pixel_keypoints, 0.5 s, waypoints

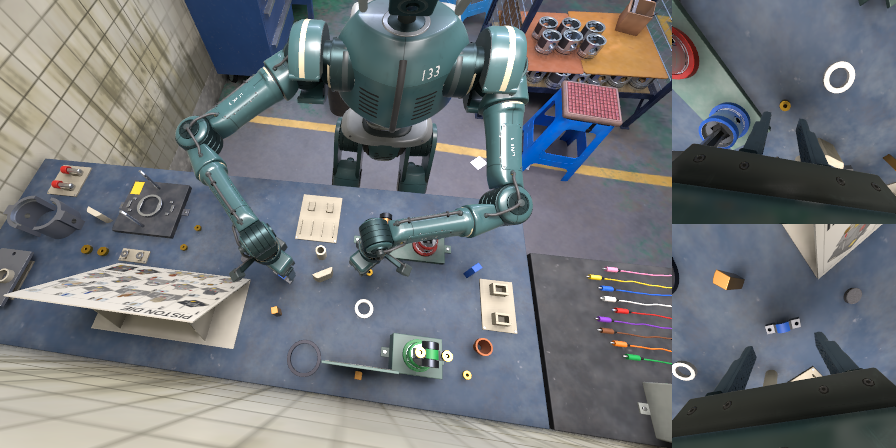R -157 116 820, 3 41 91, -82 -51 26, 82. L 94 111 817, 5 41 91, -77 59 -22, 36. Base. Camera 1697, -4 -41 -91

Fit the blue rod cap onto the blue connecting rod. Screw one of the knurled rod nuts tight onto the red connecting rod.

R431543519456579517428549516 B500500500
